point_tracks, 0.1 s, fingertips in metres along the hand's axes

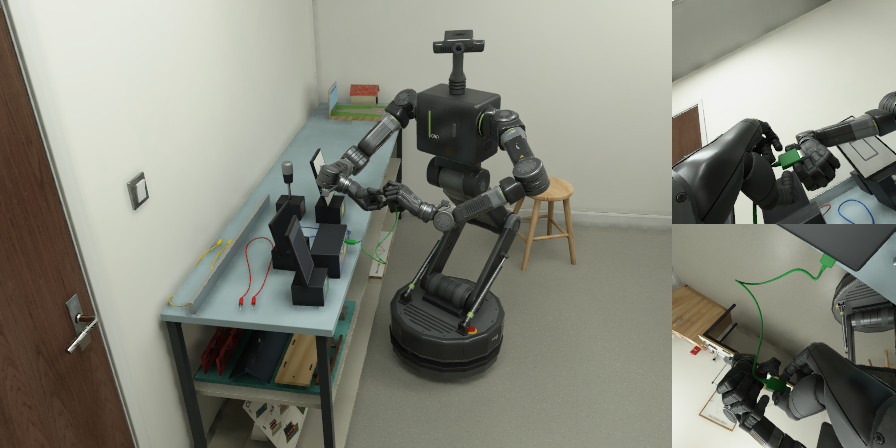R 169 -92 1999, 88 -12 -46, 32 86 39, 5, tips 16 33 124, 15 62 125, 7 45 63, -10 42 56, -22 42 51. L 165 -86 1984, -82 11 57, 35 87 34, 19, tips 17 -23 107, 17 -70 108, 6 -44 74, -10 -40 66, -21 -39 60. Base. Camera 1078, -5 -88 -47
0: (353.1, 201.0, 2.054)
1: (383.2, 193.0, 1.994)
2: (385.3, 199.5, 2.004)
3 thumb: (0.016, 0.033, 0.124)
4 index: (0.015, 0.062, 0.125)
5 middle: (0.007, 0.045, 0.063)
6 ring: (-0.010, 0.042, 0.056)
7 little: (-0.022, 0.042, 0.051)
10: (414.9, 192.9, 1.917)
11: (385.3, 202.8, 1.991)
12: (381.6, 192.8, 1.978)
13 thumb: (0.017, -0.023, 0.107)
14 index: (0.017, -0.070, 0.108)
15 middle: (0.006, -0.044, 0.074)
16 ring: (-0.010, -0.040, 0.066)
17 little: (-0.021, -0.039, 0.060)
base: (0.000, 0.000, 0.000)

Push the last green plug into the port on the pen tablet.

0: (353.2, 201.1, 2.054)
1: (383.5, 193.6, 1.994)
2: (385.2, 198.7, 2.002)
3 thumb: (0.018, 0.060, 0.112)
4 index: (0.021, 0.034, 0.112)
7 little: (-0.021, 0.041, 0.051)
10: (414.8, 193.0, 1.917)
11: (385.1, 202.7, 1.991)
12: (381.6, 193.1, 1.979)
13 thumb: (0.017, -0.026, 0.107)
14 index: (0.017, -0.068, 0.108)
16 ring: (-0.011, -0.041, 0.065)
